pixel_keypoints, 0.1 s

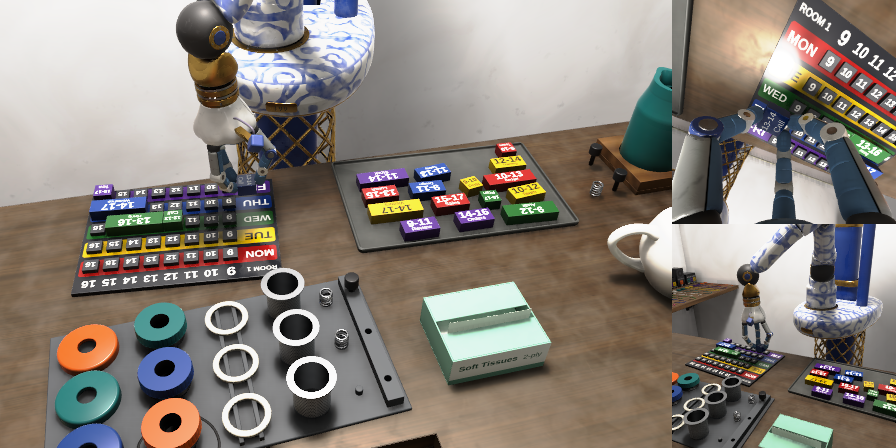R -158 -70 1010, 6 74 67, -99 14 -6, 24, tips 0 -35 147, 11 7 147, -12 6 146. Base. Camera 706, 1 -75 -66

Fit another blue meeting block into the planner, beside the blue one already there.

R363332506386433497368429507t500507498i498496499m502495498 B500500500
